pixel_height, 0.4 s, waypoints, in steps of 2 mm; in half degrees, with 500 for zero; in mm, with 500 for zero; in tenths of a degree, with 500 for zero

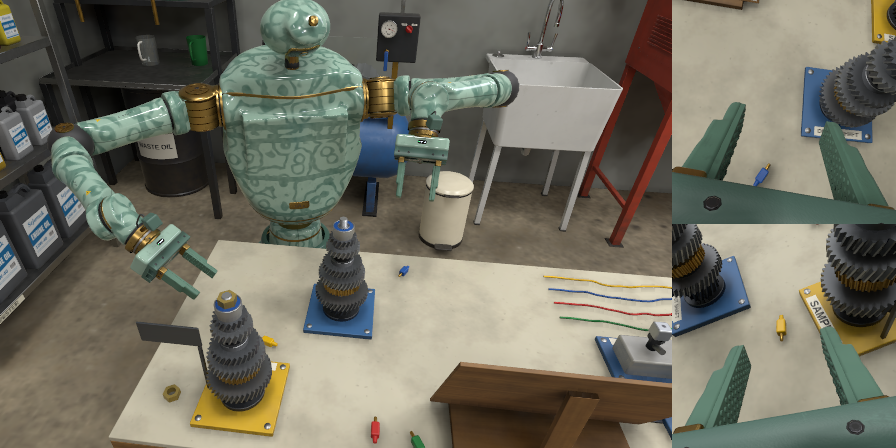R -256 599 662, 79 55 -26, -31 0 -95, 55. L 177 489 826, -13 77 -62, -98 0 21, 58. Base. Camera 1534, 1 57 82, 100 -1 0

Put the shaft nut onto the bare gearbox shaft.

R153336430498527495500 L415193522
